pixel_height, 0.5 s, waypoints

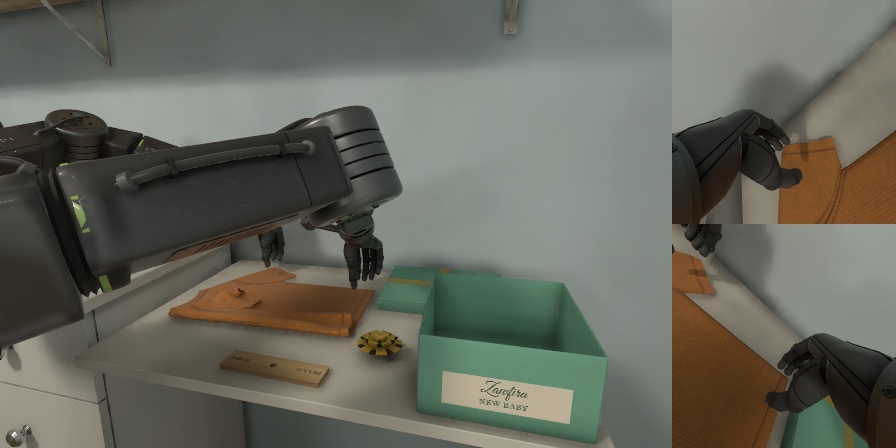R 36 289 774, 0 100 0, 30 0 95, 33, tips 13 17 105, 18 62 105, 4 62 105, -11 62 102, -24 64 92. L -150 286 904, 0 100 0, -31 0 -95, 34, tips 12 -16 104, 18 -62 105, 3 -63 105, -10 -63 102, -23 -65 92. Base. Camera 326, 0 22 97, 100 2 0

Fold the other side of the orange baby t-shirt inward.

R356289013500500500499t500499500i500500500m500500500r500501500l500501500 L270269013502499500500t500500500i500500500r500500500l500500500 B500500500
